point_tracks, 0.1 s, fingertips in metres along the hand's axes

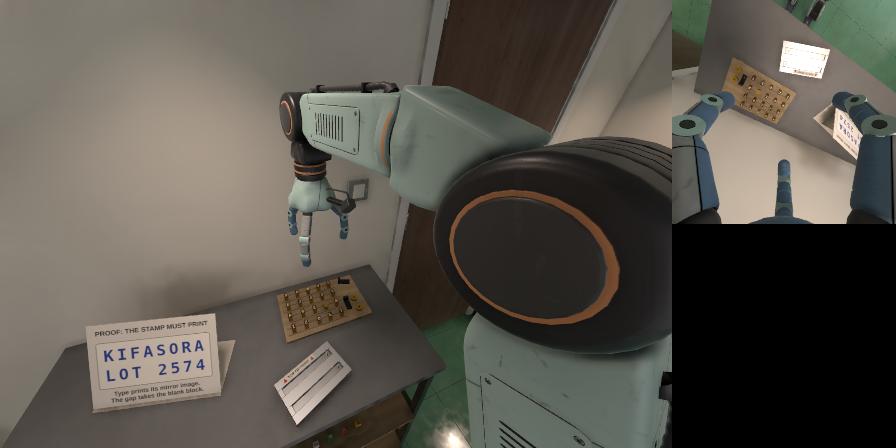R -48 36 503, 0 85 52, -93 19 -31, 120, tips 0 -68 147, 58 34 147, -58 34 147. Base. Camera 726, 0 -85 -52
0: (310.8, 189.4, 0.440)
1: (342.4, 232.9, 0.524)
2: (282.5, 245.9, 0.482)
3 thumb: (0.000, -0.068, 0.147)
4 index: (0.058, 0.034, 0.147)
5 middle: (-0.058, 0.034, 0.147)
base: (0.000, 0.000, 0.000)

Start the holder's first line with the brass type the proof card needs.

0: (307.8, 201.5, 0.474)
1: (335.4, 241.0, 0.555)
2: (285.6, 252.7, 0.518)
3 thumb: (0.000, -0.063, 0.147)
4 index: (0.049, 0.028, 0.147)
5 middle: (-0.049, 0.028, 0.147)
